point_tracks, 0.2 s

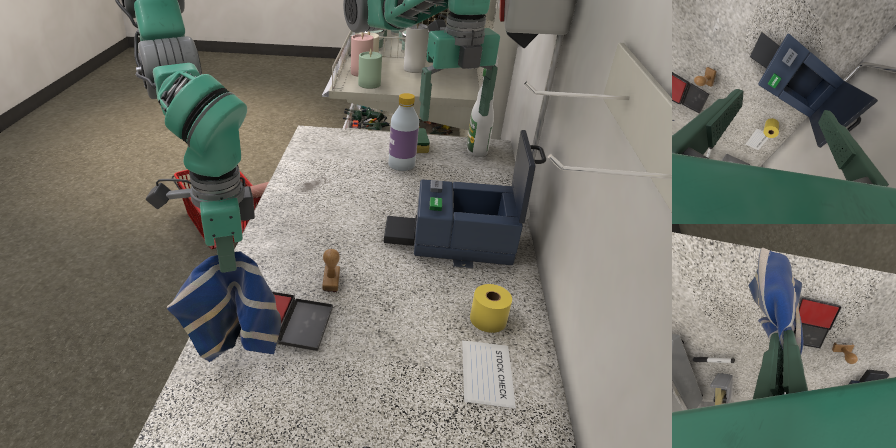R -157 67 814, 0 82 57, -24 -56 79, 3. L 217 -208 1019, 0 82 57, 98 -11 16, 104. Base. Camera 705, 0 -82 -57
0: (217.7, 199.9, 0.745)
1: (228.2, 274.0, 0.805)
2: (226.8, 264.1, 0.823)
10: (462.1, 43.3, 0.951)
11: (485.4, 106.7, 1.029)
12: (421.1, 111.7, 1.009)
base: (0.000, 0.000, 0.000)

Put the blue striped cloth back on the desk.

0: (222.1, 231.8, 0.716)
1: (232.7, 307.0, 0.774)
2: (231.0, 295.1, 0.794)
10: (456.3, 66.2, 0.950)
11: (478.4, 127.7, 1.029)
12: (417.3, 133.6, 1.008)
